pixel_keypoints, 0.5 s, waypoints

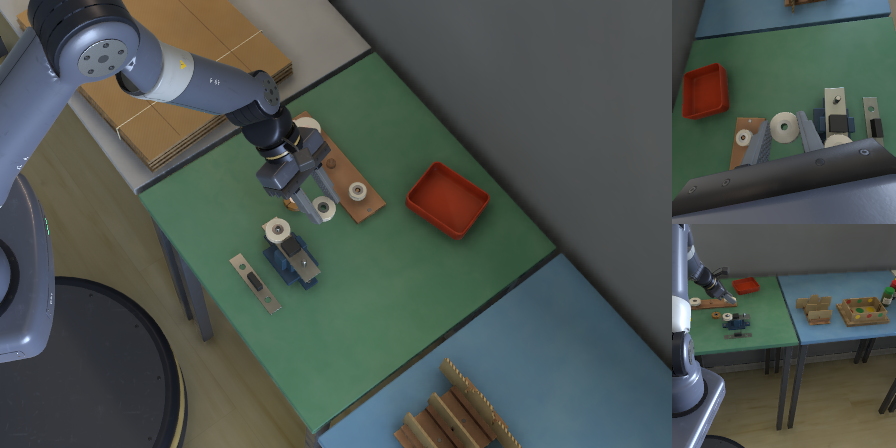R -21 -28 1339, 46 68 56, -59 71 -38, 36. Base. Camera 1292, 5 -42 -90

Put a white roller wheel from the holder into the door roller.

R423464482476526476460560478 B500500500
